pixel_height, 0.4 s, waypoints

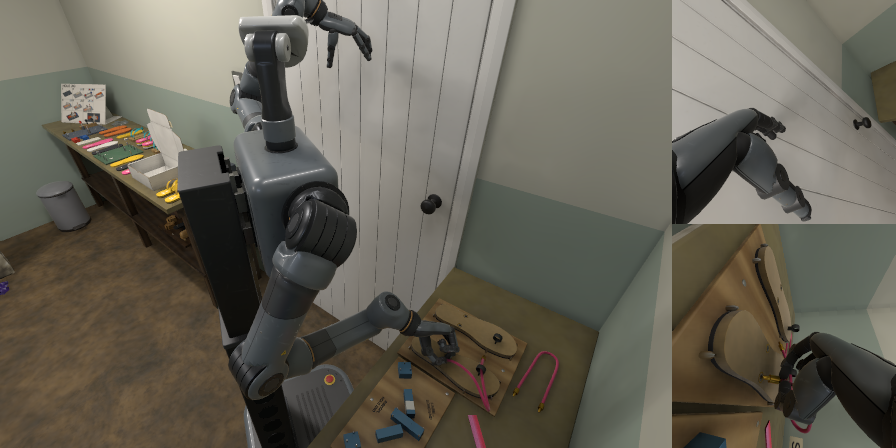R 264 806 506, 38 69 -61, 89 -10 44, 0, tips 18 37 108, 25 54 109, 6 45 64, -14 43 56. L 32 189 1116, 19 95 27, -98 19 2, 96, tips 17 13 122, 29 -106 123, 6 -107 125, -18 -107 121. Base. Camera 848, -2 58 81, 100 3 0

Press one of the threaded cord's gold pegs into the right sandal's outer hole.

R445360041500500500501t500503498i500497499m500499501r500500501 L348058660 B500500500
